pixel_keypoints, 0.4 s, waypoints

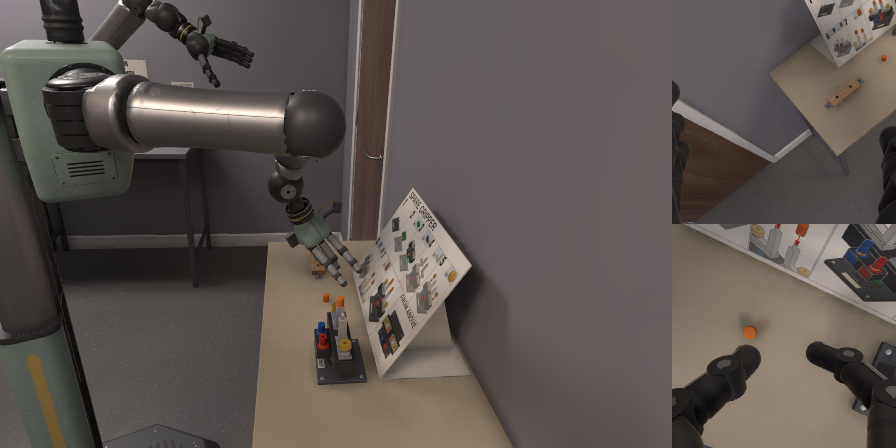R -19 96 1067, 37 76 53, 56 27 -78, 30, tips 0 -25 145, 23 102 129, 0 23 146, -23 100 131. L -301 -445 1284, 78 62 6, -48 66 -58, 126, tips 0 76 145, 23 -74 147, 0 -74 147, -23 -74 147. Camera 657, 3 -91 -41

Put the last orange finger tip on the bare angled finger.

R472531559483579557495591555t500500500i500500500m500500500r500503497 L363230500380287500411253500
